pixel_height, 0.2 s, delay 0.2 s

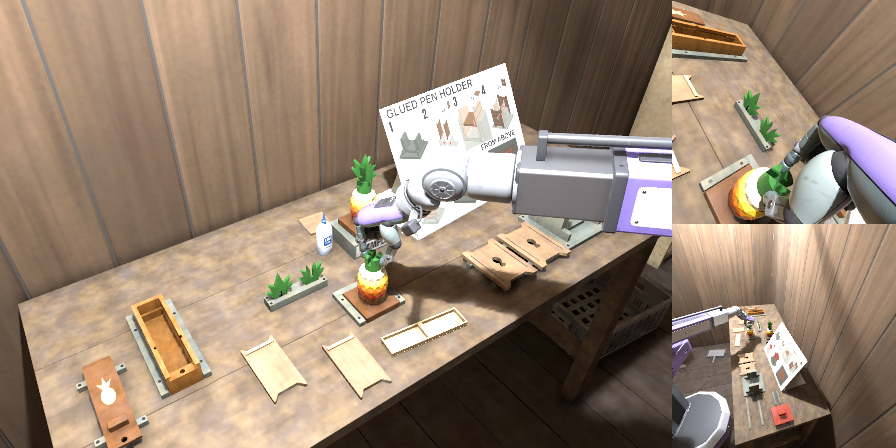R 65 633 716, 1 100 -2, -85 2 53, 7, tips 16 27 122, 15 67 123, 7 32 70, -8 29 64, -17 31 56. Base. Camera 756, 0 62 79, 100 1 0

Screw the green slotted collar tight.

R373254123501602500493t501515495i502486497m500500500r500500499l500500501
